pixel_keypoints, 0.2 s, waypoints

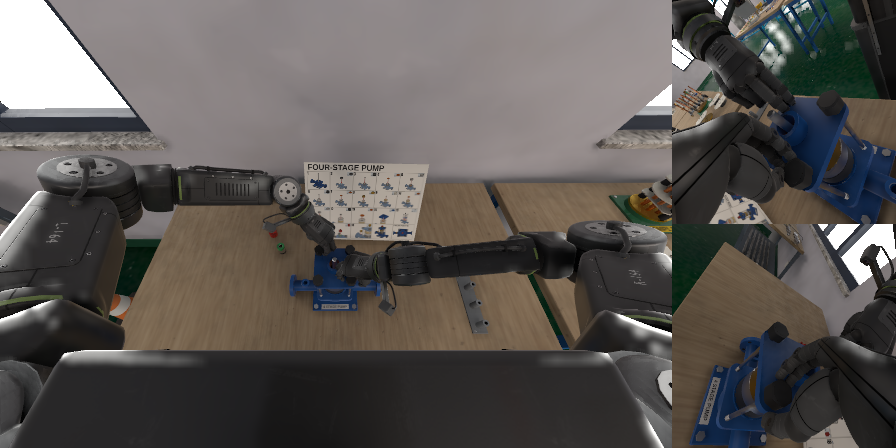R 42 145 577, 1 54 84, -90 -36 24, 35, tips 12 16 104, 19 64 105, 5 64 106, -9 35 50, -19 34 46. L -42 67 623, 1 53 85, -87 -42 27, 0, tips 3 -43 97, 20 -54 106, 5 -51 105, -8 -35 51, -18 -34 46. Base. Head 0 57. Camera 1589, 0 -54 -84

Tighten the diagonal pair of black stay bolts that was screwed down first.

R517555496523588499507577496t500499500i500498500m500499499r500499504l501499503 L479502505477532506487540501t510517507i499503499m500500501r500501501l500501502 B500500500
